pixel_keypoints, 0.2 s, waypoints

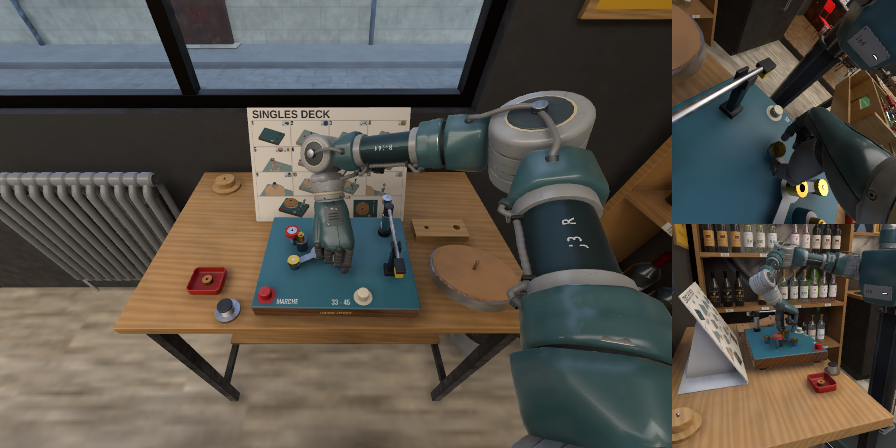R 12 76 574, 1 70 71, 15 70 -69, 22, tips 15 22 124, 15 73 125, 6 44 72, -10 41 64, -22 40 57. Base. Camera 1343, 0 -70 -71

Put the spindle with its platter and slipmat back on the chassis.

R506490493504538495507561494t500500500i500500500m500500502r500500500l500500501 B500500500
